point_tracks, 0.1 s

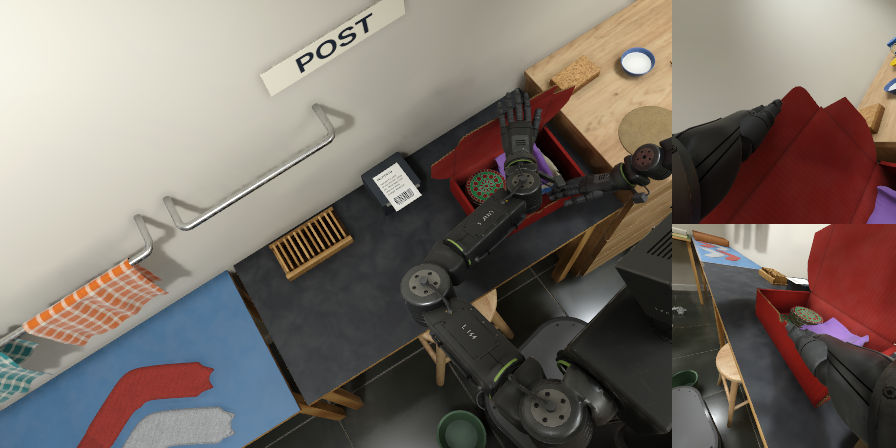R 606 -33 1470, 0 70 71, -92 -28 28, 24, tips 47 87 62, 22 120 81, 4 128 85, -15 121 82, -33 101 74. L 407 -205 1340, 13 -27 95, 5 96 27, 24, tips 46 -87 62, 22 -119 83, 4 -129 85, -15 -122 82, -34 -103 72. Base. Camera 1502, -19 -34 -92
0: (598.5, 172.3, 1.384)
1: (592.7, 212.2, 1.463)
2: (573.9, 207.2, 1.476)
3: (0.047, 0.087, 0.062)
4: (0.022, 0.120, 0.081)
5: (0.004, 0.128, 0.085)
6: (-0.015, 0.121, 0.082)
7: (-0.033, 0.101, 0.074)
10: (526.7, 138.4, 1.226)
11: (517.3, 140.6, 1.346)
12: (517.9, 120.8, 1.334)
13: (0.046, -0.087, 0.062)
14: (0.022, -0.119, 0.083)
15: (0.004, -0.129, 0.085)
16: (-0.015, -0.122, 0.082)
17: (-0.034, -0.103, 0.072)
base: (0.000, 0.000, 0.000)

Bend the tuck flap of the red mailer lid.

0: (598.4, 172.1, 1.386)
1: (592.6, 212.3, 1.465)
2: (573.9, 207.2, 1.477)
4: (0.022, 0.120, 0.082)
7: (-0.034, 0.103, 0.072)
10: (526.7, 138.6, 1.228)
11: (517.3, 140.8, 1.348)
12: (517.8, 122.4, 1.338)
14: (0.021, -0.113, 0.089)
17: (-0.034, -0.103, 0.071)
